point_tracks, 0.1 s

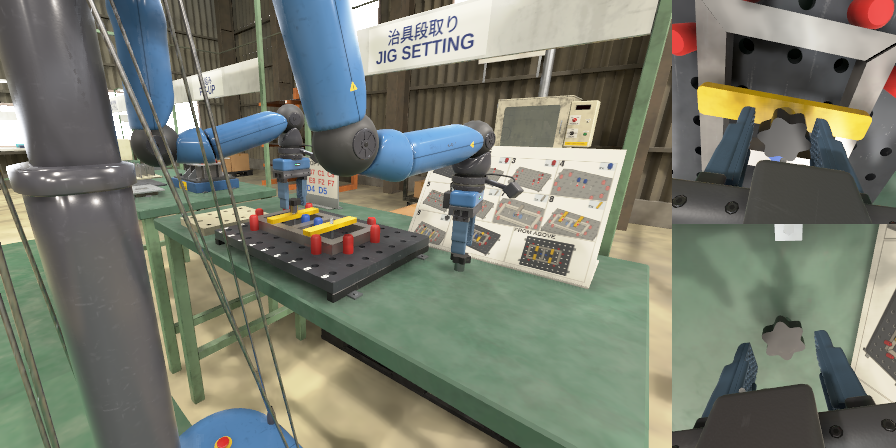R 280 44 701, 1 96 29, 56 -24 79, 54. L -121 -60 889, 0 96 28, 68 -21 70, 51. Base. Camera 306, 0 -96 -29
0: (467.0, 189.3, 0.667)
1: (456.7, 247.7, 0.672)
2: (464.9, 238.0, 0.730)
10: (290.5, 158.4, 0.855)
11: (301.8, 199.7, 0.914)
12: (282.1, 203.7, 0.864)
base: (0.000, 0.000, 0.000)

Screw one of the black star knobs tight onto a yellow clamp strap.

0: (467.0, 189.3, 0.667)
1: (456.7, 247.6, 0.672)
2: (464.9, 238.0, 0.730)
10: (290.5, 158.3, 0.855)
11: (298.4, 199.2, 0.920)
12: (285.7, 204.2, 0.857)
